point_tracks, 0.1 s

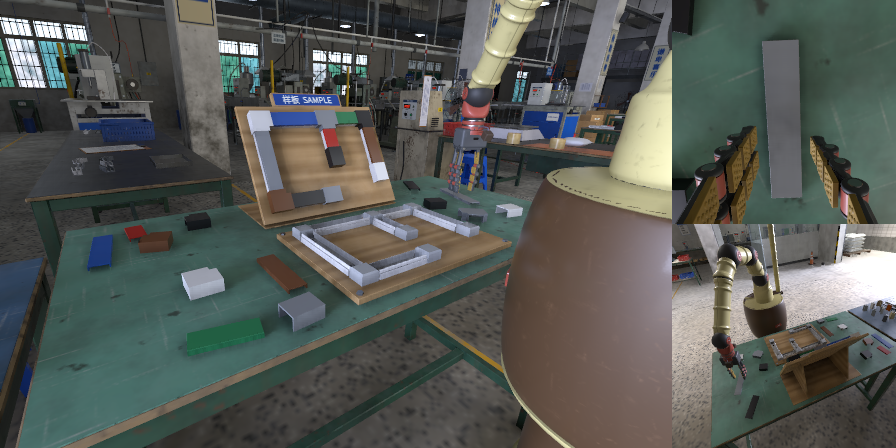R 415 -128 1092, -2 93 36, 97 -7 24, 52. Base. Camera 307, 2 -93 -36
0: (468.1, 146.5, 1.049)
1: (452.3, 184.3, 1.083)
2: (471.5, 183.4, 1.101)
base: (0.000, 0.000, 0.000)

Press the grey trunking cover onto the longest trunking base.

0: (467.4, 152.1, 1.055)
1: (451.7, 189.4, 1.089)
2: (470.9, 188.5, 1.107)
